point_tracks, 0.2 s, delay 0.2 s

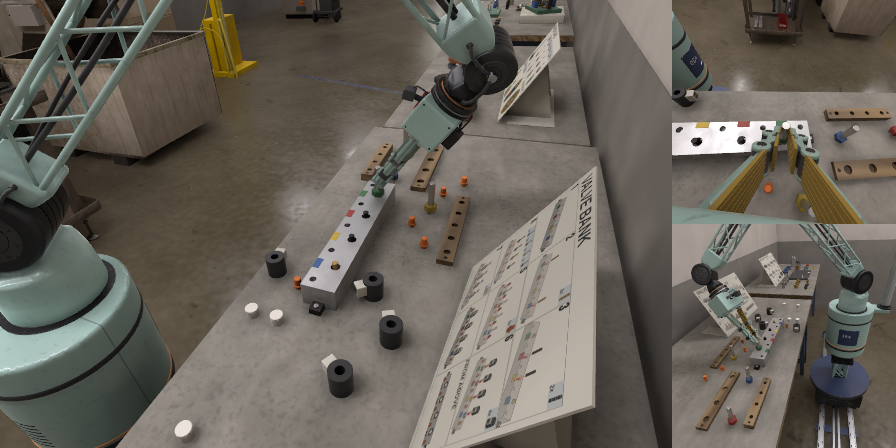R 113 -112 945, -43 49 76, 54 -53 65, 14. Base. Camera 582, -7 -81 -59
0: (413.2, 141.9, 0.854)
1: (380.1, 178.3, 0.934)
2: (386.8, 171.7, 0.956)
base: (0.000, 0.000, 0.000)

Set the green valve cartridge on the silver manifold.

0: (413.1, 142.2, 0.855)
1: (377.7, 181.1, 0.926)
2: (389.1, 169.8, 0.964)
